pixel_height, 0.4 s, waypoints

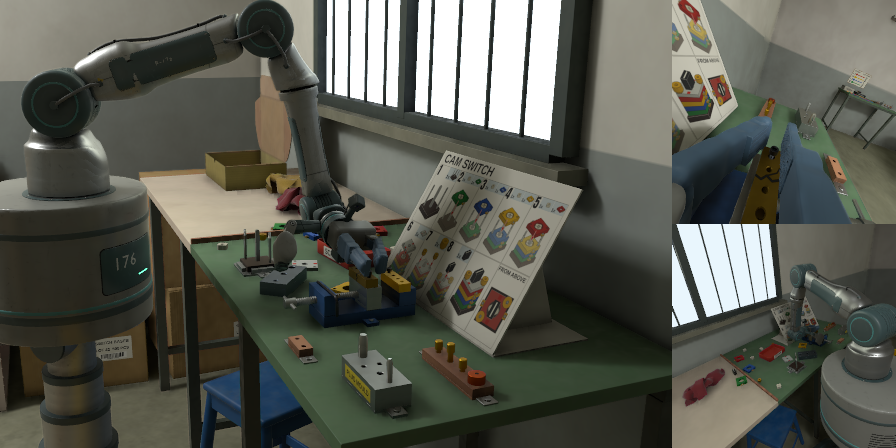R 60 404 1258, 35 17 -92, -93 -7 -37, 17. Base. Camera 509, 0 25 97, 100 -1 0

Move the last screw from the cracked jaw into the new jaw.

R368266101500499501500 B501500500
